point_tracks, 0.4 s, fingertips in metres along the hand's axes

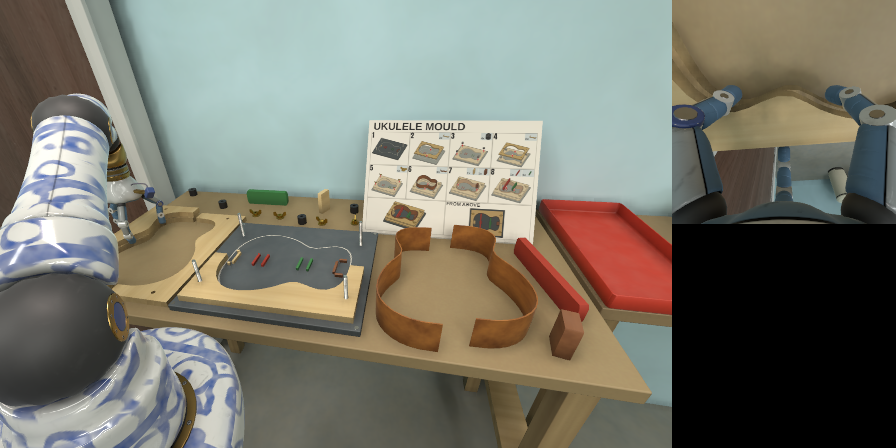R -549 9 879, 4 86 51, -74 37 -56, 102, tips 0 -60 146, 51 29 146, -51 30 146. Base. Camera 463, -4 -86 -51
0: (121.1, 186.8, 0.818)
1: (160.9, 218.5, 0.913)
2: (112.8, 235.0, 0.844)
3 thumb: (0.000, -0.060, 0.146)
4 index: (0.051, 0.029, 0.146)
5 middle: (-0.051, 0.030, 0.146)
base: (0.000, 0.000, 0.000)

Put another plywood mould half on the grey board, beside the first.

0: (121.3, 187.3, 0.818)
1: (159.6, 219.4, 0.912)
2: (114.6, 234.9, 0.847)
3 thumb: (0.000, -0.054, 0.146)
4 index: (0.047, 0.027, 0.146)
5 middle: (-0.047, 0.027, 0.146)
